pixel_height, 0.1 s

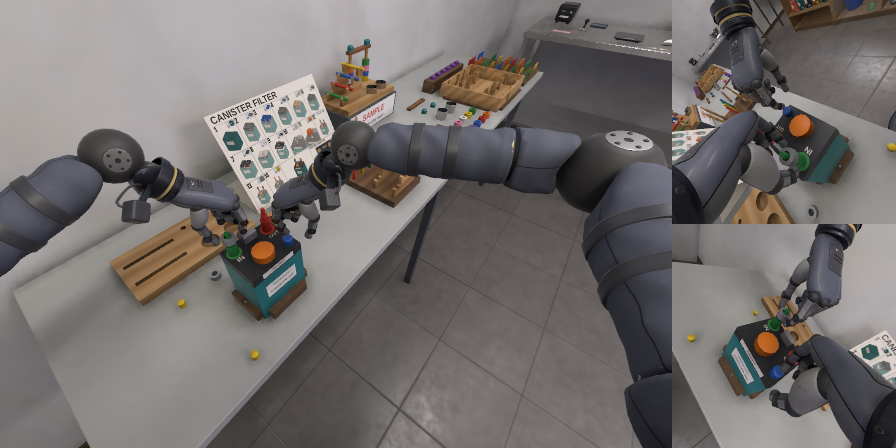R -78 429 397, 0 100 -1, -98 0 18, 17, tips 15 24 124, 15 70 125, 7 43 74, -10 40 66, -22 39 60. L -208 419 375, -1 100 -1, -91 -1 -42, 19, tips 16 -23 124, 15 -69 126, 7 -45 64, -10 -42 56, -22 -41 51. Base. Head -6 46. Camera 622, 0 72 70, 100 0 0

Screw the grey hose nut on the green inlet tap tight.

R296230192500500500501t500501500i500500500m500500499l500500500 L227235203500452499499t499500500i500498500m500502508r500500505l500502505 B500500500 E499500
